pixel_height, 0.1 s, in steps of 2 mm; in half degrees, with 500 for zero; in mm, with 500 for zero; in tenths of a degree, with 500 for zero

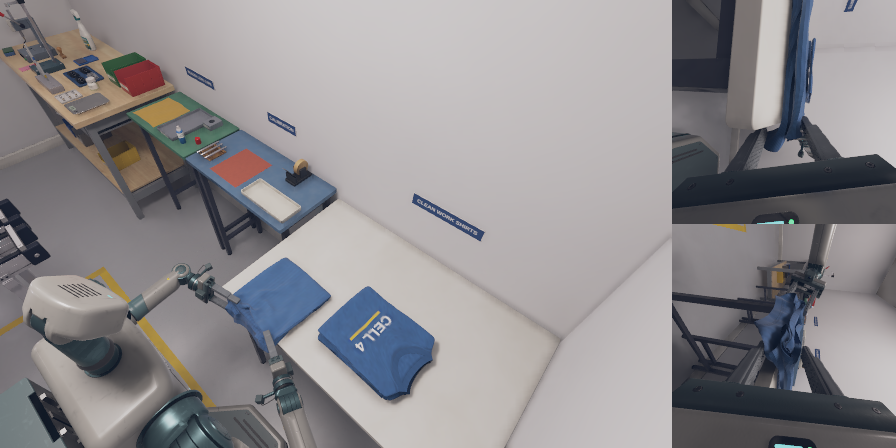R -245 1268 581, -39 16 91, -4 -99 16, 65. L -393 1273 725, 88 21 -43, 26 -96 6, 63. Base. Camera 1276, 0 74 67, 100 0 0

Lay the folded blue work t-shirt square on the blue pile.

R267339005501502501496 L234304003500498499495 B500500500
